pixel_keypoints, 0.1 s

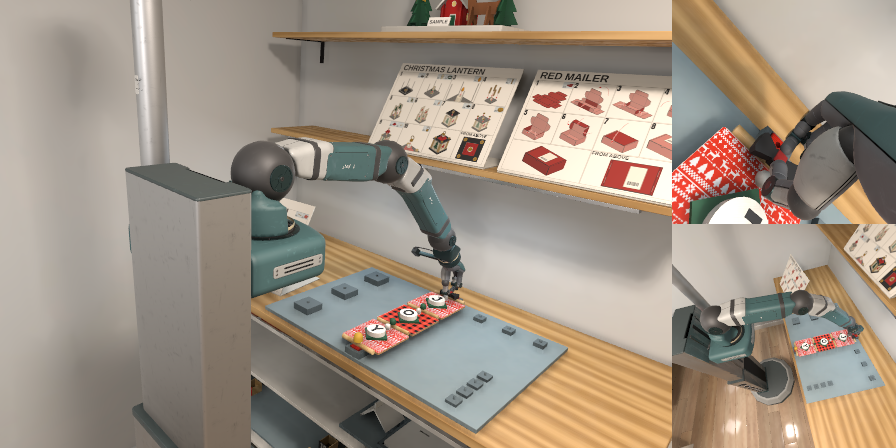R 351 216 1533, -3 97 25, 66 -17 73, 4, tips 19 33 106, 18 58 108, 7 45 63. Base. Camera 1582, 5 -95 -30

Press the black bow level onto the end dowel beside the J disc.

R616547500612603502614601497t500513493i503485491m500500500 B500500500
